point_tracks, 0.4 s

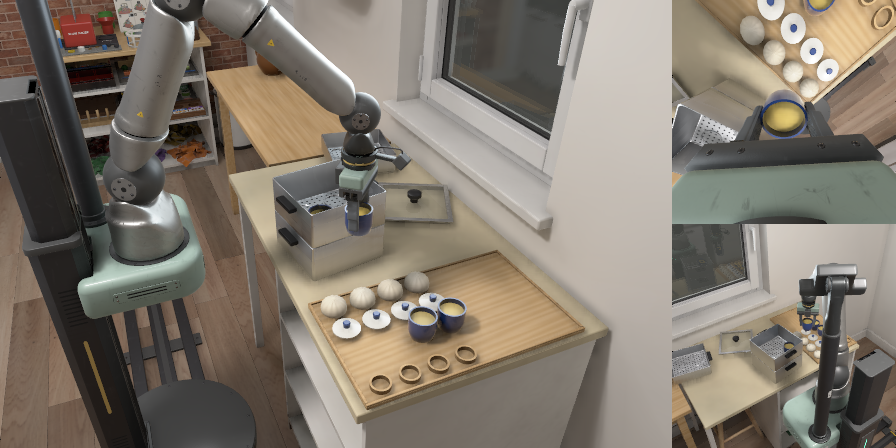R 46 -15 1159, 1 84 55, -33 52 -79, 58. Base. Camera 837, -1 -84 -55
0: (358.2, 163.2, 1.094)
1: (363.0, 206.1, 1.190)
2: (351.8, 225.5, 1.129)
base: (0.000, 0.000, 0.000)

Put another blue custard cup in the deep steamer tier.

0: (357.1, 128.8, 1.155)
1: (360.6, 172.7, 1.250)
2: (352.0, 188.4, 1.192)
